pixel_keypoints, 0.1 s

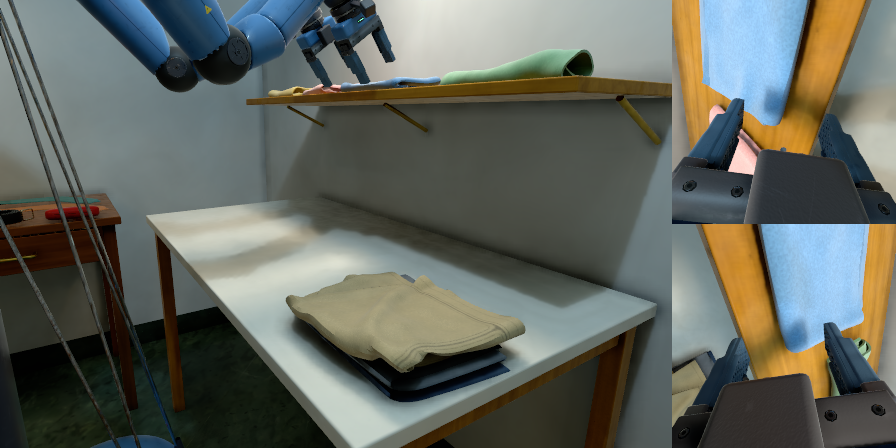R 90 -352 975, 49 71 50, 69 -67 28, 75. L 6 -385 1101, 49 71 50, -69 67 -28, 76. Base. Camera 350, 0 -97 -25

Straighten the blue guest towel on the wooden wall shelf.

R516181490528276492556239491 L475201504487283505513250504 B500500500
